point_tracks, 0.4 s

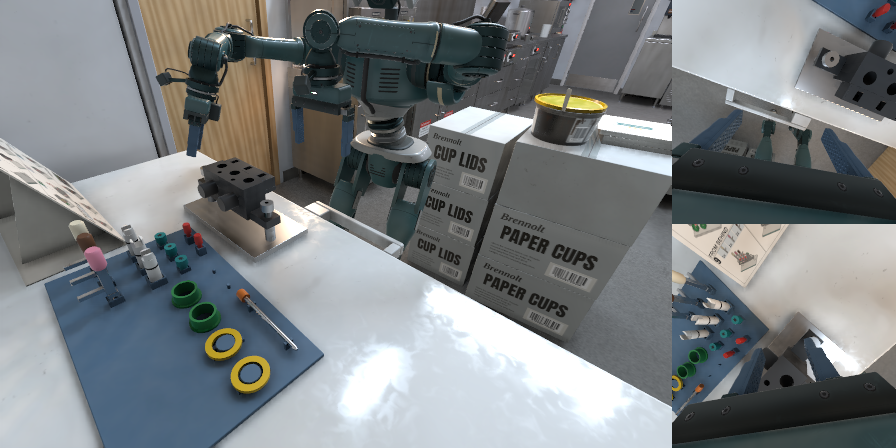R -340 -183 816, -29 87 39, -19 -46 87, 55. L -30 -170 718, -2 83 56, -82 -33 46, 110. Base. Camera 498, 2 -83 -56
0: (200.1, 95.5, 0.769)
1: (190.4, 150.8, 0.783)
2: (195.8, 142.6, 0.849)
10: (320.5, 82.0, 0.651)
11: (297.0, 135.7, 0.748)
12: (346.6, 149.5, 0.689)
base: (0.000, 0.000, 0.000)

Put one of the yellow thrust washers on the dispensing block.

0: (203.5, 106.3, 0.746)
1: (187.2, 161.7, 0.743)
2: (186.3, 152.5, 0.810)
10: (320.5, 82.1, 0.651)
11: (297.0, 135.7, 0.748)
12: (346.6, 149.6, 0.688)
